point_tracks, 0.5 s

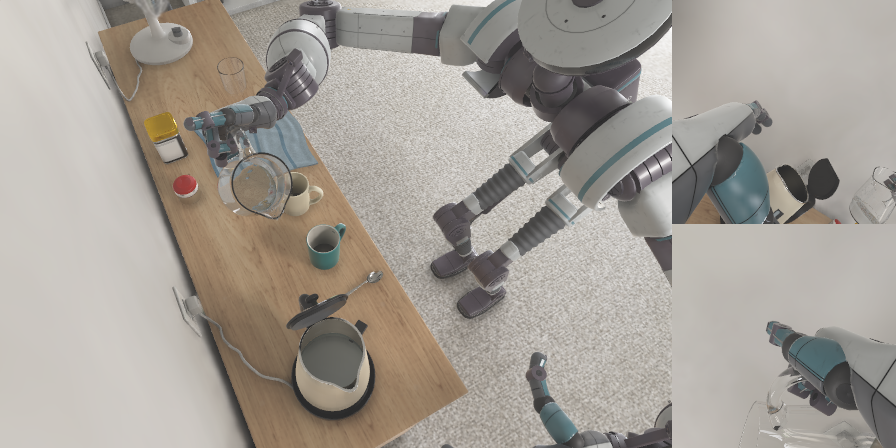R -174 -88 745, 11 89 -43, -99 4 -17, 0, tips 86 117 98, 32 56 80, 7 55 69. L 223 255 661, -63 -57 54, 77 -55 32, 119, tips 21 44 130, 30 -160 131, 6 -160 132. Camera 1011, 0 -51 -86
0: (230.4, 114.3, 0.797)
1: (237.1, 170.7, 0.747)
2: (224.8, 170.9, 0.743)
3: (0.086, 0.117, 0.098)
4: (0.032, 0.056, 0.080)
5: (0.007, 0.055, 0.069)
10: (557.5, 464.2, 0.596)
11: (515.3, 364.6, 0.683)
12: (453.2, 427.4, 0.638)
13: (0.021, 0.044, 0.130)
14: (0.030, -0.160, 0.131)
15: (0.006, -0.160, 0.132)

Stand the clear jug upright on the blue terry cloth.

0: (236.9, 83.7, 0.876)
1: (232.4, 124.4, 0.805)
2: (221.3, 123.9, 0.804)
3: (0.083, 0.118, 0.099)
4: (0.033, 0.057, 0.076)
5: (0.007, 0.058, 0.066)
10: (558.4, 464.2, 0.595)
11: (516.2, 364.4, 0.682)
12: (454.0, 427.3, 0.637)
15: (0.006, -0.160, 0.131)
